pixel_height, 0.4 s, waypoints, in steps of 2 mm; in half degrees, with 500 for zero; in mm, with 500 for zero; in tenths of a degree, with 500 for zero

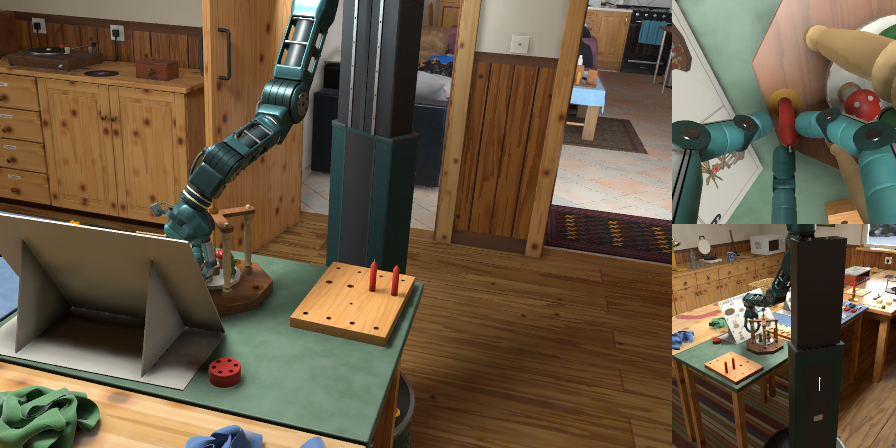R -262 634 1224, 0 100 5, 88 -2 47, 21, tips 0 -19 151, 16 9 151, -16 9 151. Base. Camera 1502, 2 38 92, 100 -5 0

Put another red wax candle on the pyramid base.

R191269439500500500506t500497501i502502501m498502501 B500500500
